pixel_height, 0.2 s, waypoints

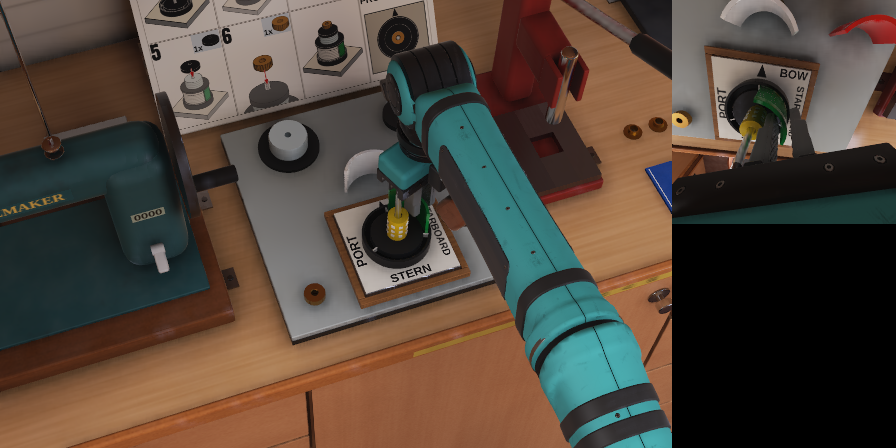R 96 1131 771, 0 100 0, 76 0 64, 15. Camera 1222, -1 84 55, 100 1 0

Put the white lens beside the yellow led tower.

R419198094
